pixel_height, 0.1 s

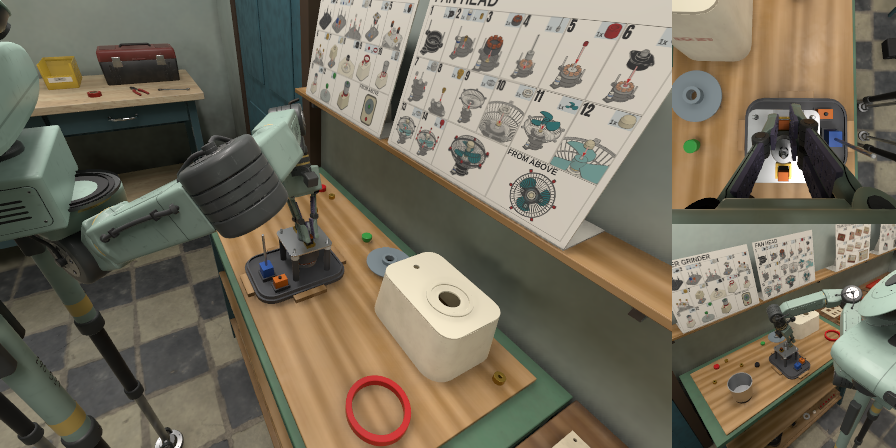R -47 466 615, 19 92 -35, -88 0 -48, 13. Base. Camera 615, 2 58 81, 100 -3 0

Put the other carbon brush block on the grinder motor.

R308232145500501500510 B500500500
